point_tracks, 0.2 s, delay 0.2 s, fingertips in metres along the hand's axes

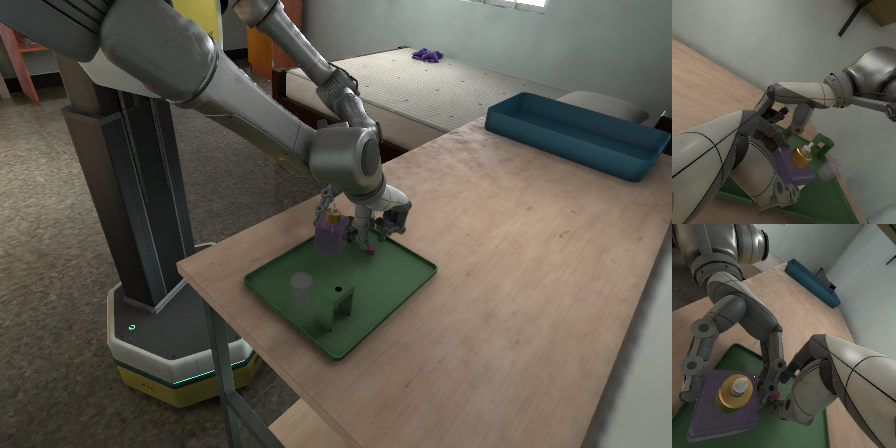R 70 28 714, -9 80 60, 76 -33 55, 16, tips 15 28 135, 17 72 136, 7 47 80, -11 43 71. L 0 1 719, -45 77 -46, -89 -33 32, 47, tips 13 -17 134, 25 -80 135, 7 -80 135, -10 -78 131. Camera 478, 8 -80 -59
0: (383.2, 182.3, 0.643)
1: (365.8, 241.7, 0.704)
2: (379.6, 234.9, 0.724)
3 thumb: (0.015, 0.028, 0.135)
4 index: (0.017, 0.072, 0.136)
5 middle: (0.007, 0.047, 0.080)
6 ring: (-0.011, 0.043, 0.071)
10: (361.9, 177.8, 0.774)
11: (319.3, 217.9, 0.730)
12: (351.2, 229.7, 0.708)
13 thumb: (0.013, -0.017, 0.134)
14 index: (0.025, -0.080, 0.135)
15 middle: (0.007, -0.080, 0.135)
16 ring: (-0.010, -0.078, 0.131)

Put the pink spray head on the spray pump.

0: (381.9, 189.1, 0.651)
1: (367.2, 246.3, 0.716)
2: (376.8, 241.4, 0.730)
3 thumb: (0.016, 0.034, 0.135)
4 index: (0.018, 0.063, 0.136)
5 middle: (0.007, 0.048, 0.079)
10: (361.9, 177.8, 0.774)
11: (322.6, 219.1, 0.727)
12: (347.6, 228.4, 0.710)
13 thumb: (0.010, -0.052, 0.125)
14 index: (0.024, -0.060, 0.131)
15 middle: (0.006, -0.069, 0.132)
16 ring: (-0.010, -0.073, 0.130)
